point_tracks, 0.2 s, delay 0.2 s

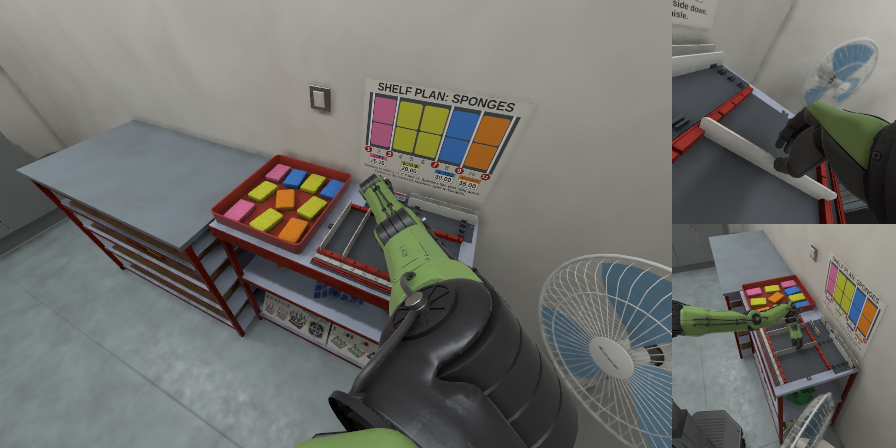R 234 52 870, 13 74 66, 88 22 -42, 14, tips 14 32 124, 24 61 125, 6 61 125, -10 40 65. Base. Head -49 46. Camera 716, 0 -70 -72
0: (407.5, 210.5, 0.791)
1: (400.5, 237.3, 0.877)
2: (410.6, 239.8, 0.863)
3: (0.014, 0.032, 0.124)
4: (0.024, 0.061, 0.125)
5: (0.006, 0.061, 0.125)
6: (-0.010, 0.040, 0.065)
base: (0.000, 0.000, 0.000)
head: (-0.851, 0.798)

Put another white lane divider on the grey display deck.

0: (421.9, 198.9, 0.777)
1: (416.7, 225.4, 0.867)
2: (427.4, 226.2, 0.855)
3: (0.015, 0.032, 0.124)
5: (0.006, 0.062, 0.125)
6: (-0.010, 0.041, 0.065)
head: (-0.850, 0.798)
